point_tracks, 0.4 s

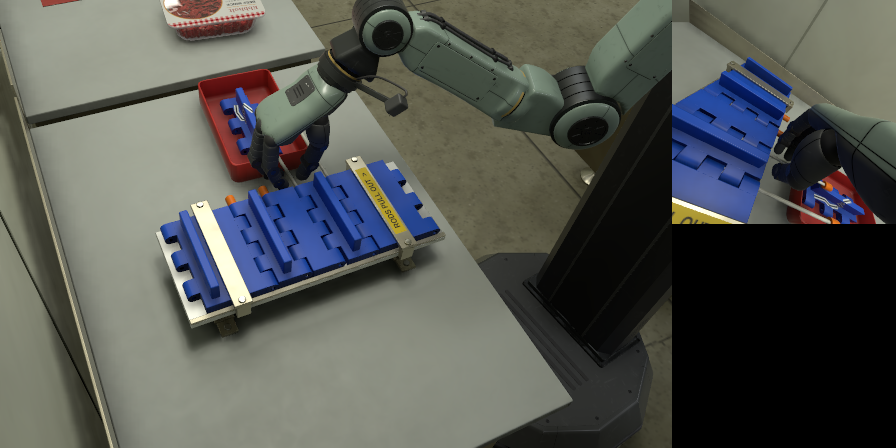R -67 -76 1005, -8 63 77, -94 22 -27, 14, tips 19 40 149, 31 73 150, 8 73 149, -13 49 78. Camera 822, 8 -61 -78
0: (292.6, 111.3, 0.912)
1: (301.2, 169.9, 1.010)
2: (279.3, 174.4, 1.001)
3: (0.019, 0.040, 0.149)
4: (0.031, 0.073, 0.150)
5: (0.008, 0.073, 0.149)
6: (-0.013, 0.049, 0.078)

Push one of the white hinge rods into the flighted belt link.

0: (292.6, 74.3, 0.912)
1: (301.0, 136.1, 1.010)
2: (279.1, 140.6, 1.001)
3: (0.019, 0.039, 0.149)
5: (0.008, 0.073, 0.150)
6: (-0.013, 0.048, 0.079)
